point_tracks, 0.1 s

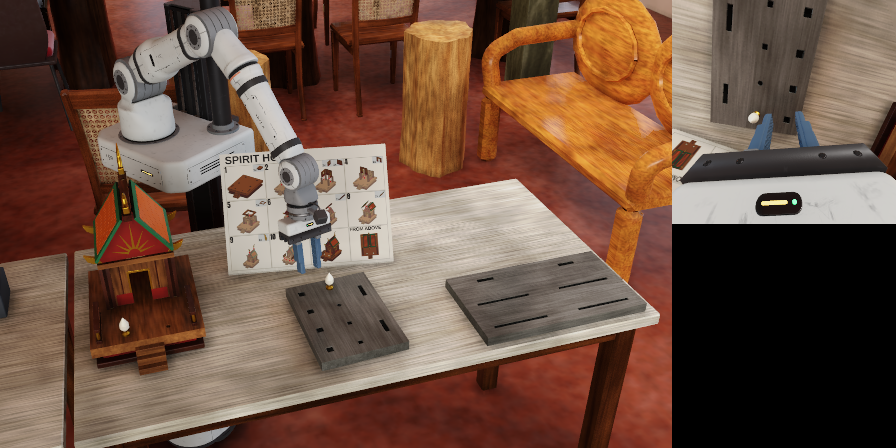R -61 93 1734, 9 92 37, -82 28 -49, 32. Base. Camera 1105, -2 -85 -52
0: (302.5, 215.0, 1.689)
1: (317.6, 260.4, 1.747)
2: (298.4, 267.3, 1.721)
base: (0.000, 0.000, 0.000)

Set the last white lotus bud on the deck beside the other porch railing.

0: (315.1, 210.9, 1.720)
1: (332.9, 256.7, 1.770)
2: (309.2, 263.2, 1.749)
